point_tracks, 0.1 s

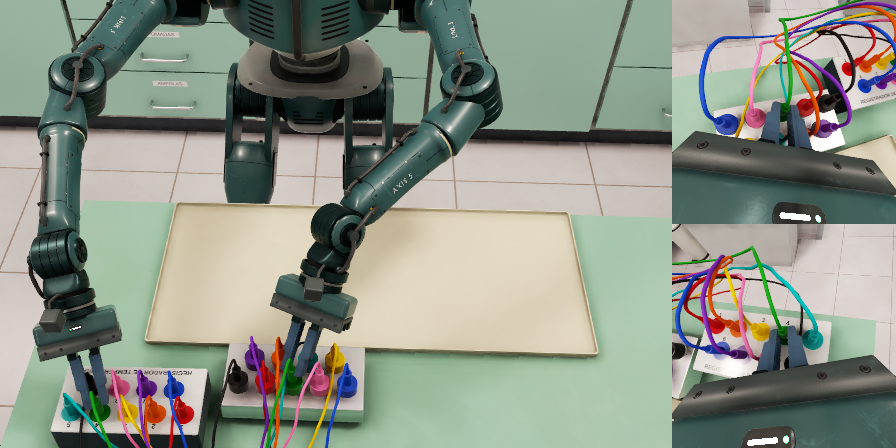R -340 245 1177, 21 97 11, -95 23 -21, 12. L -60 203 1201, -30 95 12, -90 -32 30, 12. Base. Camera 1114, 0 -68 -74
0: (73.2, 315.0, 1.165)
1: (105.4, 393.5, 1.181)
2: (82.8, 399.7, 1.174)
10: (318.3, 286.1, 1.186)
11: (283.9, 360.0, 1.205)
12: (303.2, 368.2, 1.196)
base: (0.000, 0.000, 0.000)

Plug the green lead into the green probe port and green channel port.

0: (76.1, 324.6, 1.180)
1: (104.3, 402.2, 1.198)
2: (90.2, 406.1, 1.194)
10: (318.0, 296.2, 1.200)
11: (288.7, 369.8, 1.223)
12: (300.8, 375.0, 1.217)
